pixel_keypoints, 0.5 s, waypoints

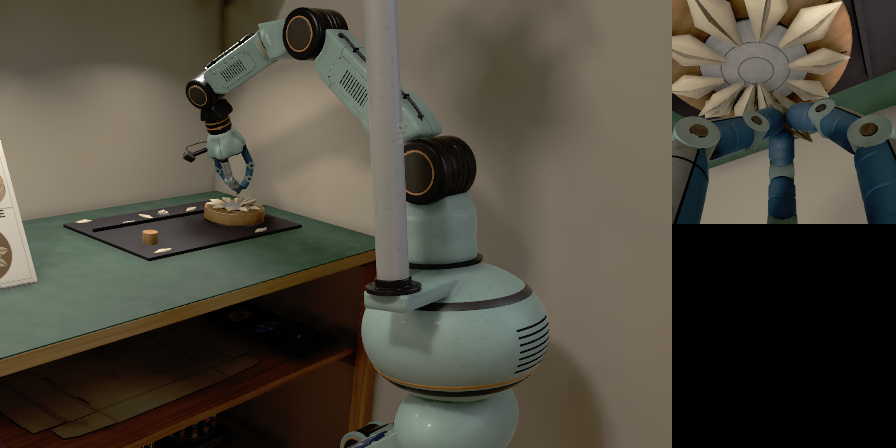R -235 -94 1966, 22 84 49, 10 -52 85, 6, tips 0 -9 145, 11 4 145, -11 4 146. Base. Camera 518, 9 -96 -25

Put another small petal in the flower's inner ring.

R388380500403447504404441500t500499500i496500498m503500498 B500500500
